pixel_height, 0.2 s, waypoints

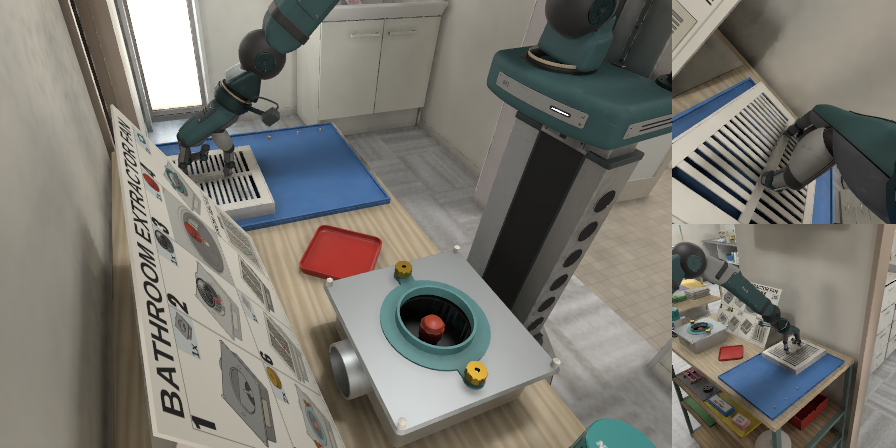R -214 446 672, -4 100 9, -94 0 -35, 42, tips 15 12 125, 15 93 127, 6 44 71. Base. Camera 496, 3 64 77, 100 -5 0

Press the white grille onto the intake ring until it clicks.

R219161056498507500485t501516498i501484500m500500495 B501500500
